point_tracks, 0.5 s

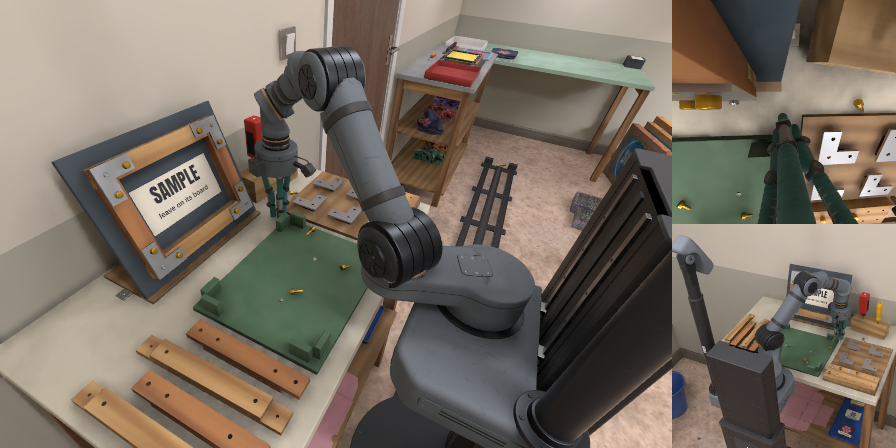R -153 -28 949, -7 79 61, -29 -60 74, 17. Base. Camera 582, 7 -78 -62
0: (276.4, 173.4, 0.875)
1: (279.1, 216.6, 0.935)
2: (276.8, 208.6, 0.962)
base: (0.000, 0.000, 0.000)

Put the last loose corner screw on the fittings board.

0: (278.1, 175.2, 0.882)
1: (280.7, 217.9, 0.942)
2: (278.4, 209.9, 0.969)
